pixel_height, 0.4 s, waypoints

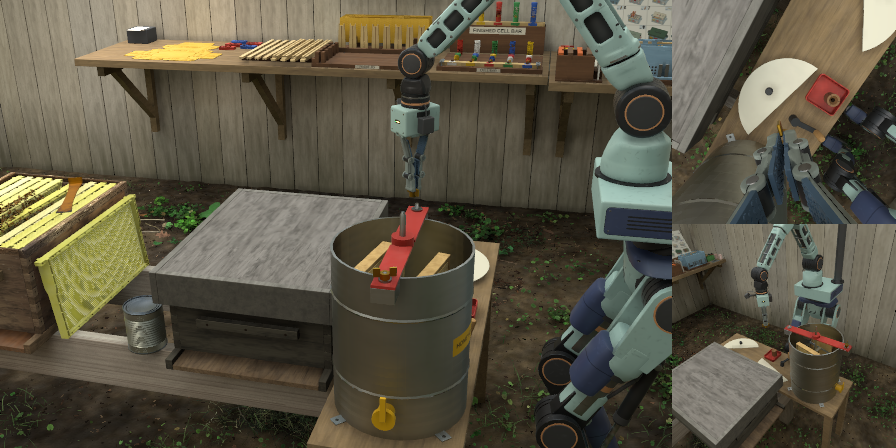R 167 626 1663, 0 100 0, 86 0 52, 3. Base. Camera 1000, -1 40 92, 100 2 0

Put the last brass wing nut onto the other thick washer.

R415160438499422500497
